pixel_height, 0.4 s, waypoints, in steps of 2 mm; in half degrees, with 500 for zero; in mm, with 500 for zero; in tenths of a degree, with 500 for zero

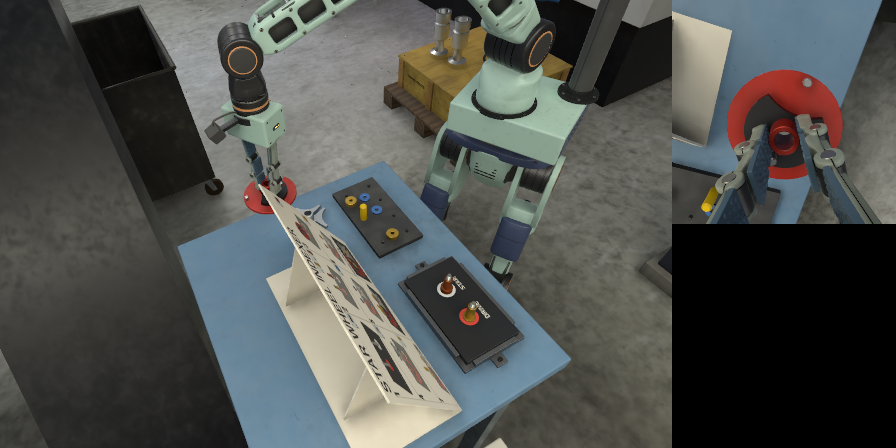R -185 605 645, -4 100 -2, -86 -3 50, 25. Base. Camera 1655, -5 76 65, 100 7 0

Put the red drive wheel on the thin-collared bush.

R308166532503438498475 B500500500
